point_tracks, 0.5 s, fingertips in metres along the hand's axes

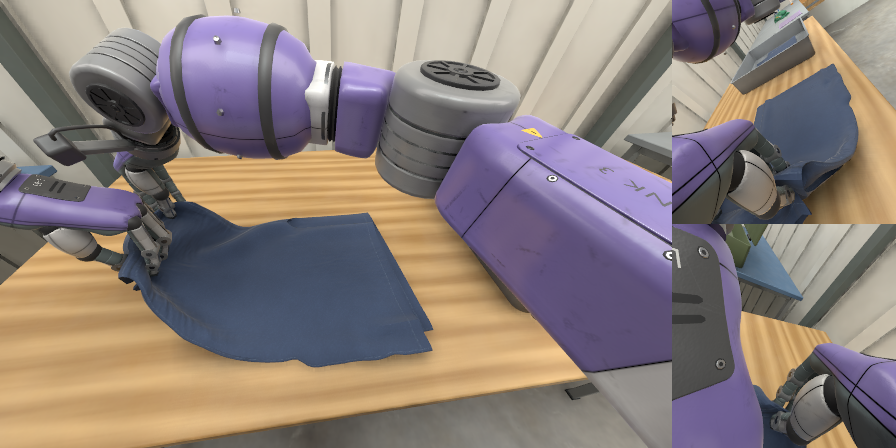R -290 -25 385, 0 73 68, -84 -37 40, 2, tips 17 38 124, 23 55 125, 5 56 124, -13 51 122. L -261 57 302, -1 73 68, -89 30 -33, 0, tips 14 -43 123, 23 -56 126, 5 -56 125, -13 -53 122. Base. Head -9 43. Camera 1150, 0 -73 -68
0: (119.8, 139.8, 0.303)
1: (169.5, 210.7, 0.380)
2: (162.5, 206.3, 0.389)
3 thumb: (0.017, 0.038, 0.124)
4 index: (0.023, 0.055, 0.125)
5 middle: (0.005, 0.056, 0.124)
6 ring: (-0.013, 0.051, 0.122)
10: (70.1, 191.3, 0.220)
11: (132.6, 267.8, 0.299)
12: (150.1, 262.3, 0.305)
13 thumb: (0.014, -0.043, 0.123)
14 index: (0.023, -0.056, 0.126)
15 middle: (0.005, -0.056, 0.125)
16 ring: (-0.013, -0.053, 0.122)
base: (0.000, 0.000, 0.000)
head: (-0.151, 0.752)

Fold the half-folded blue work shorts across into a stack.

0: (122.5, 133.7, 0.298)
1: (171.3, 206.5, 0.376)
2: (164.8, 202.5, 0.384)
3 thumb: (0.019, 0.068, 0.109)
4 index: (0.020, 0.039, 0.118)
5 middle: (0.004, 0.049, 0.121)
10: (71.3, 183.6, 0.215)
11: (134.5, 263.4, 0.293)
12: (152.3, 258.0, 0.300)
13 thumb: (0.019, -0.069, 0.109)
14 index: (0.020, -0.038, 0.118)
15 middle: (0.005, -0.046, 0.121)
16 ring: (-0.012, -0.051, 0.121)
head: (-0.154, 0.752)
